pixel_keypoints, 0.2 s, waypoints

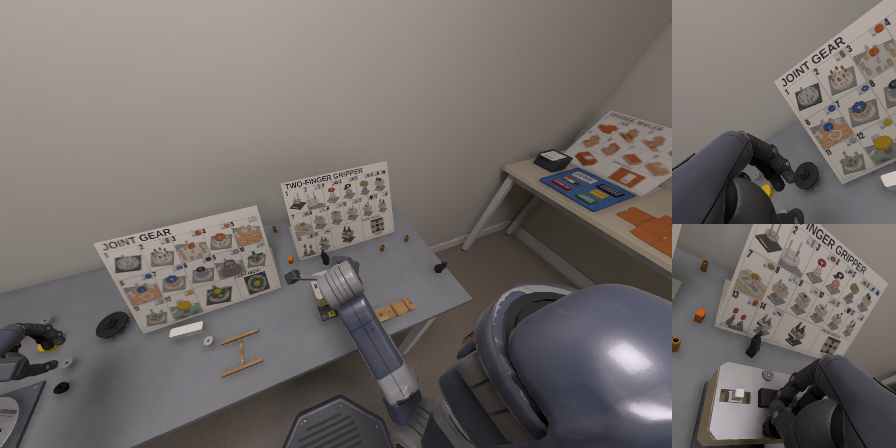R 3 170 637, -1 69 72, 9 -72 69, 0, tips 27 54 116, 23 59 125, 1 54 123, -10 43 56, -22 42 51. L -539 244 422, -9 58 81, 50 73 -46, 25, tips 15 -27 125, 24 -67 126, 6 -67 126, -10 -41 66, -22 -39 60. Base. Head -20 46. Camera 726, 0 -69 -72

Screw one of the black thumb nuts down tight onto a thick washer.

R500550502499597489500578512t489470508i502511500m505517502r500499506l501498505 L140680497213713495216672502t499500500m500500500r500500500l500500500 B500500500
